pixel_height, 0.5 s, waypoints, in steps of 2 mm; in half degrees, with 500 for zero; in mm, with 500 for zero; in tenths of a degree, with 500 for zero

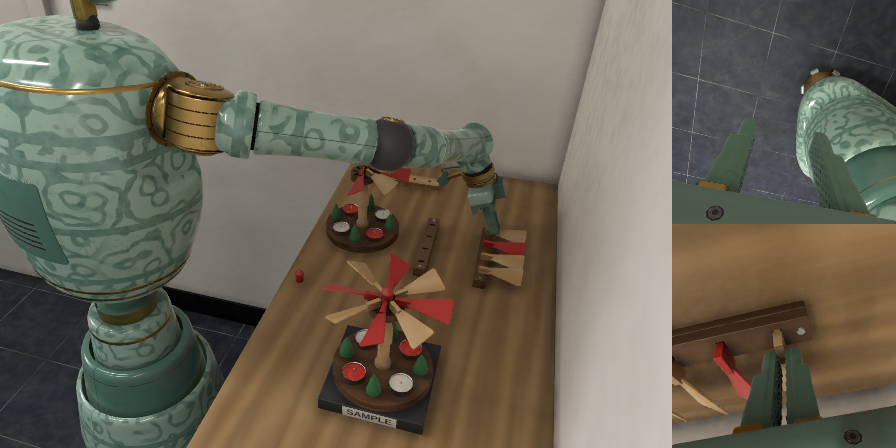R 352 786 1076, 36 93 -11, 30 0 96, 6. L -697 832 1257, 0 100 0, 97 0 -25, 44. Base. Camera 1631, 0 59 81, 100 0 0

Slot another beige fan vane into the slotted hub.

R495200456500487501495 L059198400 B500500500
